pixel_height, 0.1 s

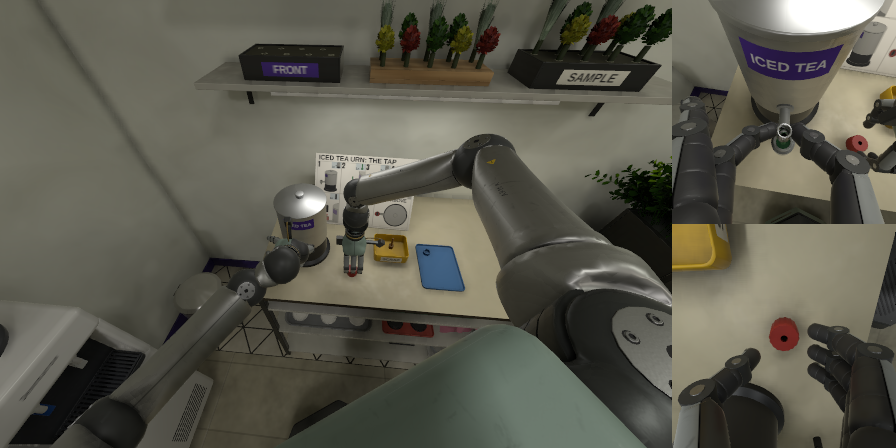R 60 709 478, 1 100 -1, -5 -1 -100, 47, tips 0 -33 145, 23 32 147, 0 32 147, -23 32 147. L -119 579 446, -2 68 74, 100 3 1, 10, tips 0 15 145, 23 -84 143, 0 -13 146, -23 -87 141. Base. Head -25 47. Camera 783, 0 73 68, 100 0 0

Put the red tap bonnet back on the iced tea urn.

R352260074500500500501t500499500i500500500m500500500r500500500 L296247196500500500490t500494498i500495497m500510496r500499500 B500500500
